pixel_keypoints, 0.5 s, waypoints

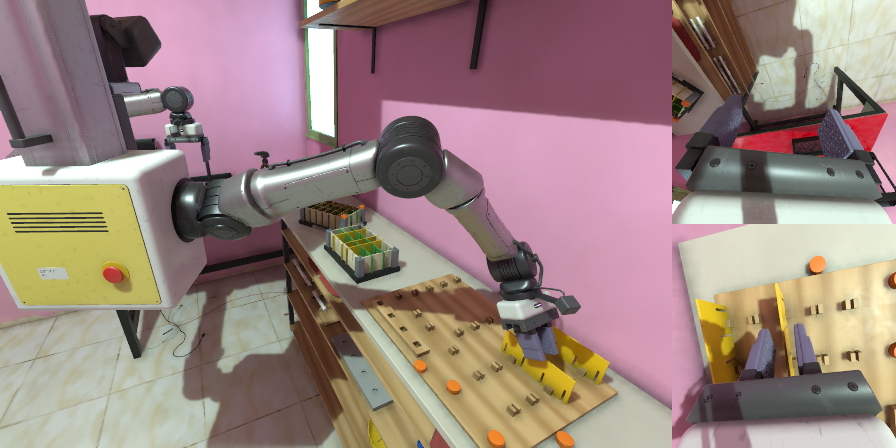R 394 243 611, 24 96 -14, -91 18 -37, 26. L -468 -214 1013, 1 91 41, -100 1 0, 94. Base. Camera 557, -1 -91 -41

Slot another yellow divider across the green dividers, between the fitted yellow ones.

R682598499706687491698692507 L346341500 B500500500
